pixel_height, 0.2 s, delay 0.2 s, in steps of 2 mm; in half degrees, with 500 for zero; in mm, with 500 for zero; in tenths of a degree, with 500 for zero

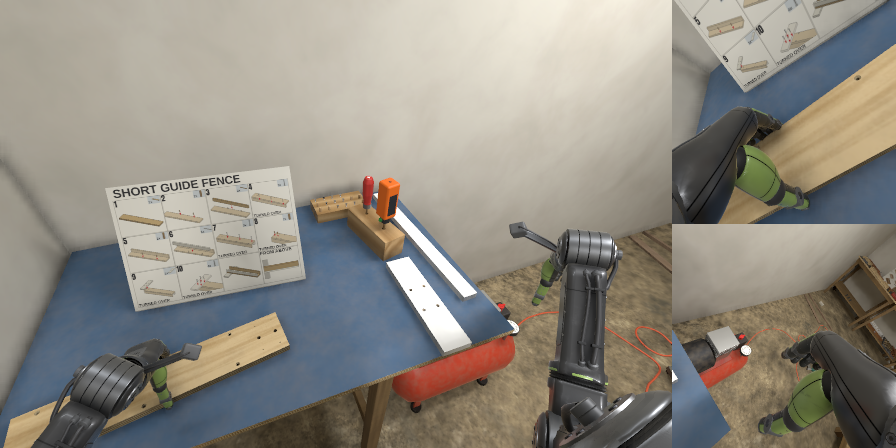R 461 545 457, 0 100 1, 68 -1 73, 84, tips 15 -3 124, 21 94 127, 4 96 125, -12 97 122, -27 96 107. L -340 633 296, 1 100 0, 45 -1 -89, 89, tips 15 4 125, 20 -101 126, 3 -100 125, -13 -100 121, -27 -95 107. Base. Camera 1450, 0 63 78, 100 0 0

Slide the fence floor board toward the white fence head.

R543285453t500499500i500504498m500500501r500500500l500501500 L177376408500501500485t504432486i499536502m500521499r501511501l499497499 B500500500
